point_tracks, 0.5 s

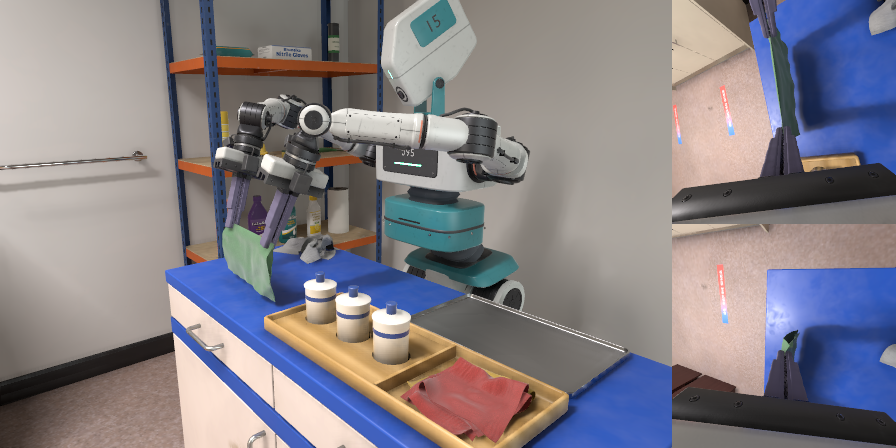R -242 -2 1141, -18 98 -6, 79 18 58, 2. L -136 35 983, -37 90 23, 79 19 58, 2. Base. Camera 404, -1 -97 -24
0: (241.4, 172.1, 1.148)
1: (227.2, 221.4, 1.135)
2: (235.8, 223.1, 1.148)
10: (288.7, 185.7, 0.956)
11: (272.4, 241.3, 0.990)
12: (262.9, 239.5, 0.977)
base: (0.000, 0.000, 0.000)

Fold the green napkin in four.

0: (241.0, 170.8, 1.146)
1: (226.3, 220.0, 1.133)
2: (234.2, 221.7, 1.145)
10: (288.3, 184.2, 0.955)
11: (270.9, 239.8, 0.987)
12: (262.3, 238.0, 0.975)
